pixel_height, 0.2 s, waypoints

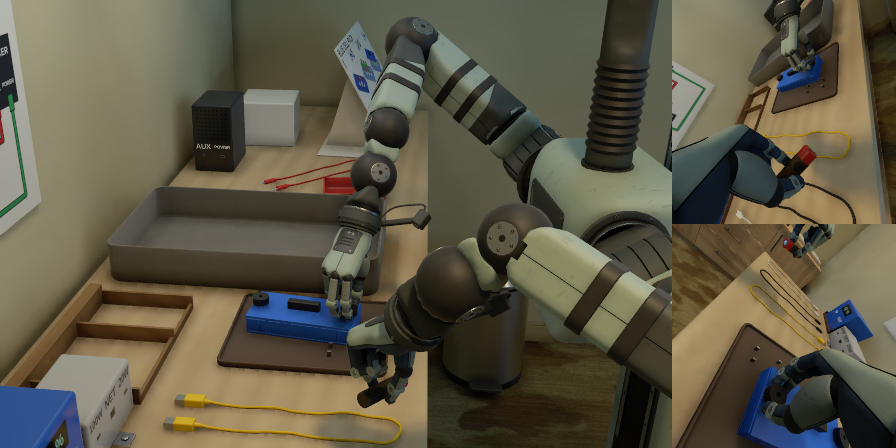R 26 584 1016, 0 100 1, -48 1 -88, 17, tips 13 25 104, 20 55 105, 4 55 104, -8 36 47. L 56 519 723, 0 100 0, 67 0 -74, 5, tips 13 -27 104, 13 -52 105, 5 -38 53, -8 -37 47. Base. Camera 630, 0 40 92, 100 -1 0

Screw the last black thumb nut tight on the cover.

R348310041500519500485t503524490i498488496m500489496r500500500 L381388111500500500495t501485494i503515494m500500500r500500500 B500500500
